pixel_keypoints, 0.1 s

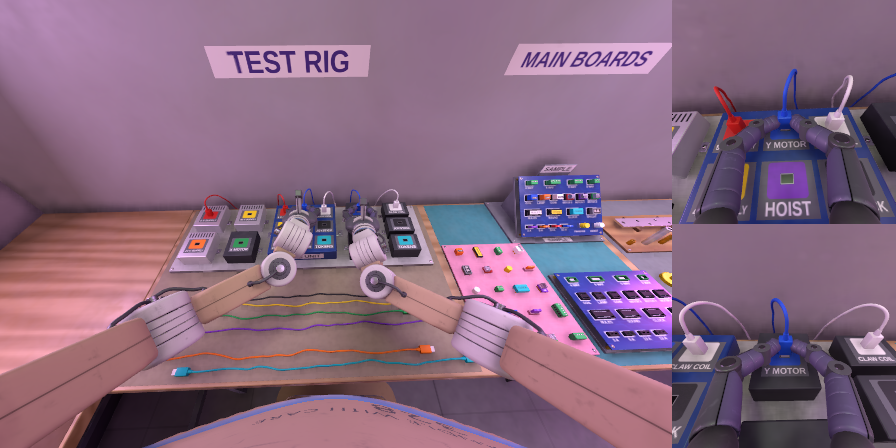R 73 -50 712, 0 -49 87, 100 1 0, 10, tips 0 -12 145, 0 15 146. L -101 -50 712, -3 -36 93, 100 -2 3, 9, tips 0 14 146, 0 -12 146. Base. Head 0 48. Camera 1375, 0 -67 -75

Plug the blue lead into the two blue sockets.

R525506505518478505524478505t500520490i500467482 L463498508471478506465478507t500476488i500535477 B500500500
